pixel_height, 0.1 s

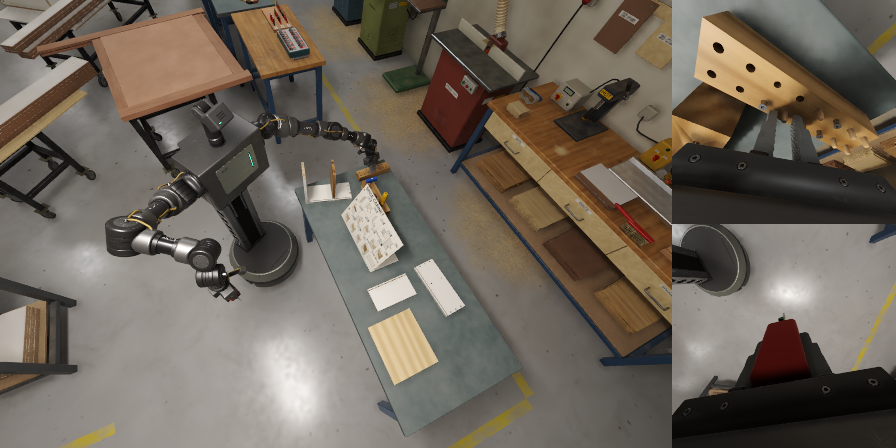R -364 1079 281, 0 100 1, 71 1 -71, 42. L 311 1512 1245, 24 94 -24, 70 0 71, 19. Base. Camera 1575, 3 88 48, 100 -4 0

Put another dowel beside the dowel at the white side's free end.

R230291497500500500490 L372169062500500500500 B500500500
